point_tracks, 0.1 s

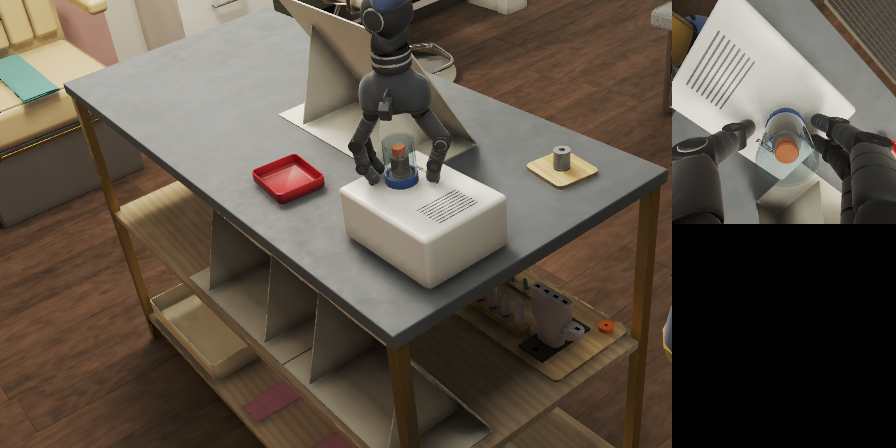R 106 -89 1407, 13 82 55, -95 -6 31, 72, tips 0 -50 178, 15 45 179, -15 45 179. Base. Camera 844, -14 -82 -55
0: (394.5, 100.3, 1.340)
1: (429.3, 168.8, 1.392)
2: (373.7, 166.3, 1.421)
3: (0.000, -0.050, 0.178)
4: (0.015, 0.045, 0.179)
5: (-0.015, 0.045, 0.179)
base: (0.000, 0.000, 0.000)

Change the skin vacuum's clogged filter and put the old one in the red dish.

0: (394.5, 101.6, 1.342)
1: (426.1, 169.8, 1.395)
2: (377.6, 167.9, 1.420)
3: (0.000, -0.040, 0.176)
4: (0.015, 0.036, 0.177)
5: (-0.015, 0.036, 0.177)
